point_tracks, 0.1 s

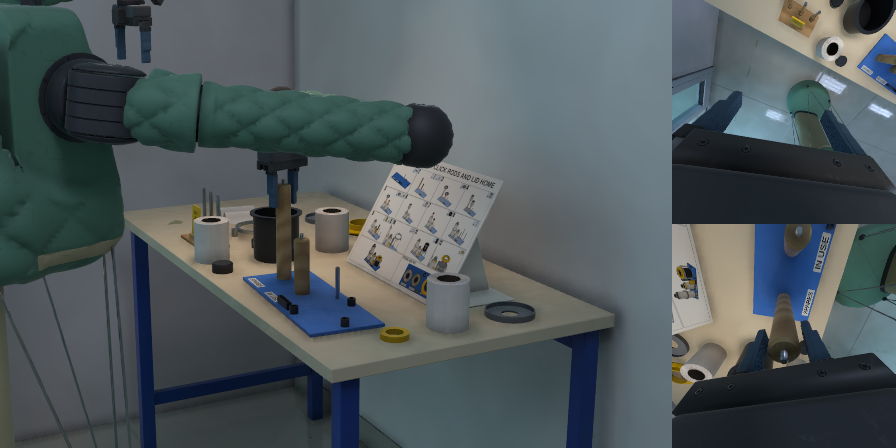R -118 -53 2295, 0 97 24, -70 17 -70, 46. L -485 -402 2482, 0 97 24, 63 19 -75, 110. Base. Camera 697, 0 -97 -24
0: (281.4, 145.5, 2.266)
1: (292.7, 196.8, 2.318)
2: (270.8, 201.4, 2.272)
10: (130.3, 4.0, 2.453)
11: (145.9, 57.0, 2.433)
12: (119.6, 53.4, 2.531)
base: (0.000, 0.000, 0.000)

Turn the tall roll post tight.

0: (281.5, 145.7, 2.265)
1: (289.1, 196.4, 2.323)
2: (274.6, 202.2, 2.265)
10: (130.3, 4.0, 2.453)
11: (146.0, 57.0, 2.433)
12: (119.6, 53.4, 2.530)
